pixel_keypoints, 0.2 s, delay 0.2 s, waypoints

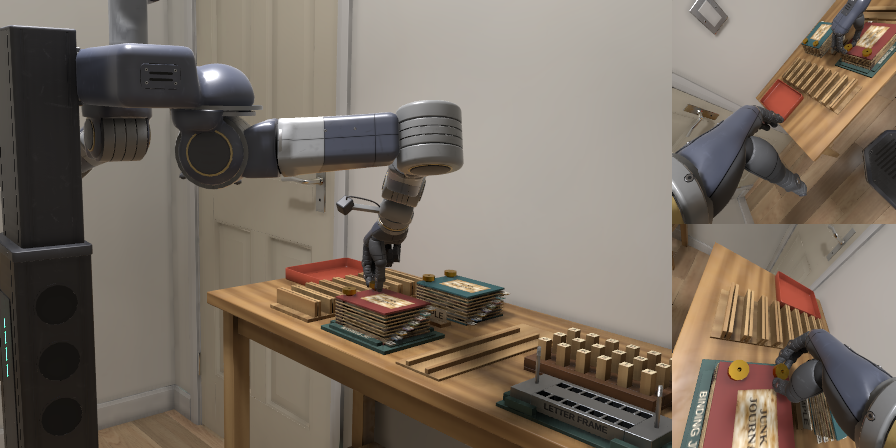R 79 115 1454, -1 98 18, -22 -18 96, 19, tips 14 29 124, 24 62 125, 6 63 125, -10 42 57, -22 42 51. L -270 -103 1592, -11 99 10, -92 -7 -39, 96, tips 15 12 123, 21 -106 124, 4 -106 125, -13 -107 122, -28 -104 102. Base. Camera 443, 2 -98 -18

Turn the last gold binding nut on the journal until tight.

R540496501539587505538583496t502515496i499493497m499492497r500502499l501499501 L381345500349424500401431500 B499500500
